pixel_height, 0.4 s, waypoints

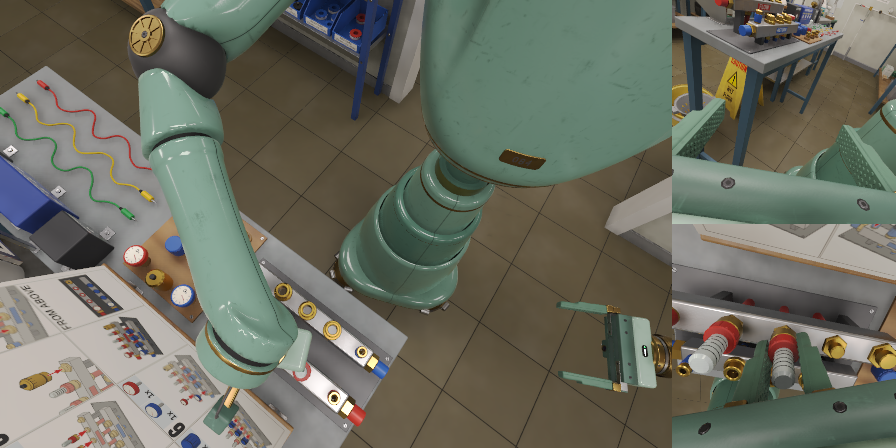R -63 549 24, 0 100 -1, -98 0 21, 26. L 451 619 41, -96 21 19, 18 -6 98, 110. Base. Camera 673, 5 92 38, 100 -6 0

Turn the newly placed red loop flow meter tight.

R273346125500611499474 L566338054 B500500500
